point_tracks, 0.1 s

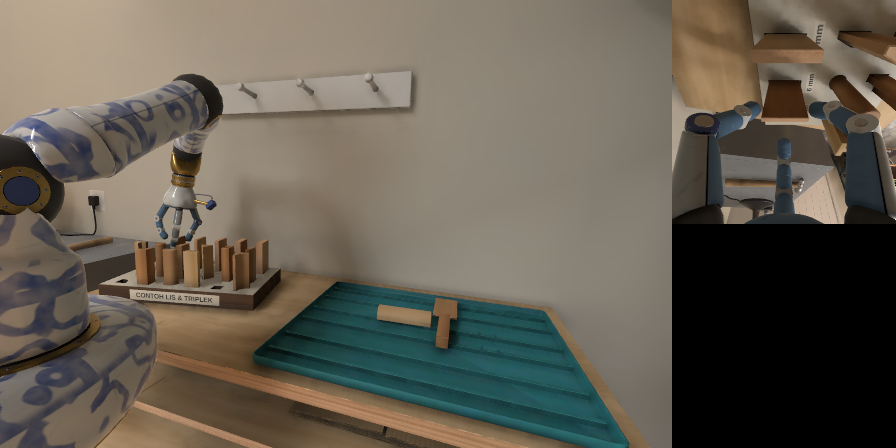R -454 38 945, -21 96 16, -58 1 -81, 56, tips 0 -39 147, 34 21 147, -26 15 145. Base. Camera 314, 3 -99 -15
0: (180.3, 194.9, 0.925)
1: (187.1, 235.8, 0.976)
2: (160.9, 237.0, 0.914)
3: (0.000, -0.039, 0.147)
4: (0.034, 0.021, 0.147)
5: (-0.026, 0.015, 0.145)
base: (0.000, 0.000, 0.000)

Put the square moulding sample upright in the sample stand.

0: (180.3, 194.9, 0.925)
1: (188.1, 235.8, 0.978)
2: (159.8, 237.0, 0.912)
3: (0.000, -0.040, 0.147)
4: (0.034, 0.020, 0.147)
5: (-0.033, 0.019, 0.146)
